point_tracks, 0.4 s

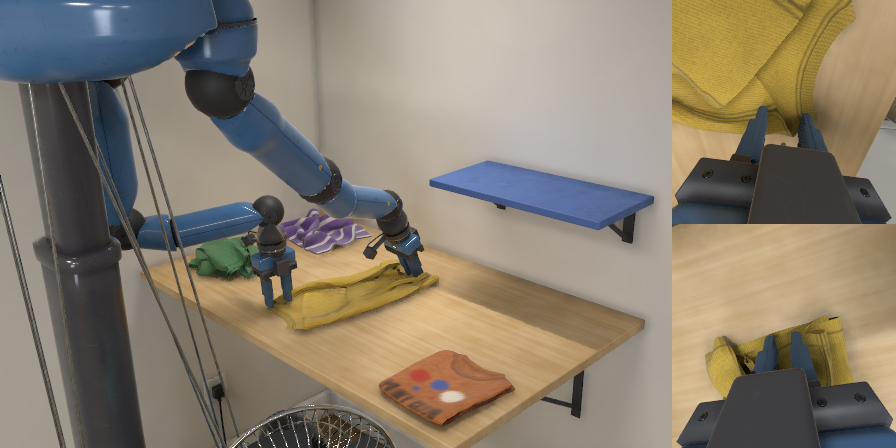R 200 120 1968, 36 74 57, 60 28 -74, 19. L -138 178 1833, 8 93 37, -83 27 -49, 39. Base. Camera 815, -4 -94 -34
0: (398.4, 235.6, 1.899)
1: (407.8, 267.3, 1.982)
2: (418.1, 272.3, 1.953)
10: (271.8, 251.9, 1.789)
11: (266.6, 301.5, 1.819)
12: (288.1, 293.8, 1.848)
base: (0.000, 0.000, 0.000)

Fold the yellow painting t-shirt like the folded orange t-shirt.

0: (398.4, 236.5, 1.899)
1: (407.6, 268.3, 1.982)
2: (417.9, 273.3, 1.953)
10: (272.5, 254.7, 1.792)
11: (267.3, 304.3, 1.822)
12: (288.7, 296.5, 1.851)
